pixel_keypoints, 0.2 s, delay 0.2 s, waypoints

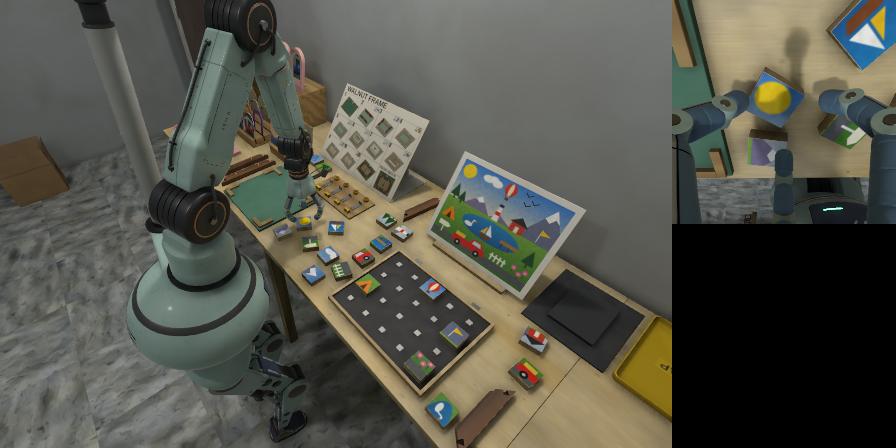R -101 -36 1123, 5 73 68, 14 67 -73, 65, tips 0 -41 147, 35 20 147, -35 20 146. Base. Camera 805, -4 -73 -69

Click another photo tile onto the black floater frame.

R461435511465468507466491514t500500499i500500499m500500500 B500500500
